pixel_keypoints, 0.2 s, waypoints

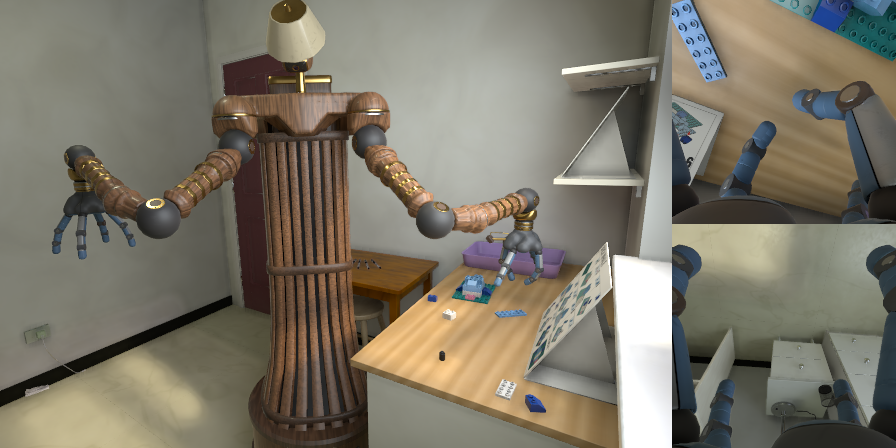R -790 70 1227, 4 98 20, 26 18 -95, 195, tips 0 -110 179, 109 0 179, 0 109 179, -109 0 179. L 655 194 1336, 2 98 20, -60 -15 79, 33, tips 0 26 179, 146 0 157, 0 -27 179, -145 0 158. Base. Camera 566, -4 -98 -20

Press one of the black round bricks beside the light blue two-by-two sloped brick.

R254477500 L702537476694584474705589477t500497500i500500500m500505498r499500499 B500500500
